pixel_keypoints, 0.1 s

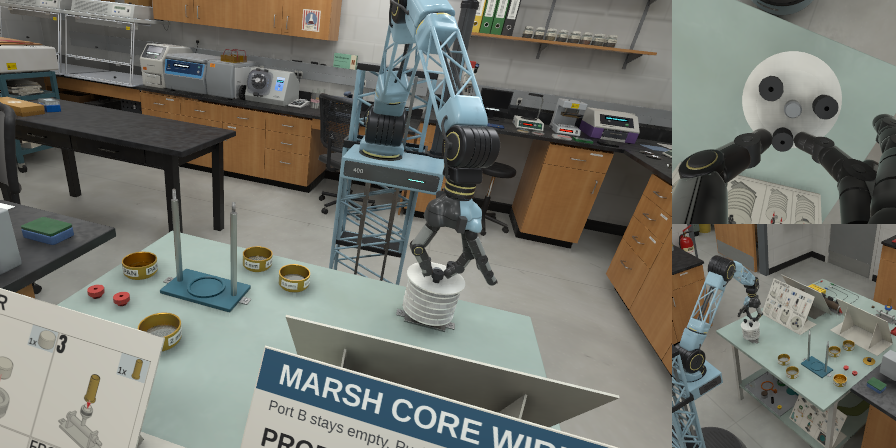R 231 99 902, -11 90 43, 99 9 6, 25, tips 0 -26 176, 30 107 170, 0 22 177, -30 109 170. Base. Camera 619, 11 -90 -43

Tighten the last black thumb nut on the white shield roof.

R614492499595566492609563507t500501500i500518487m500500501r500516488 B500500500
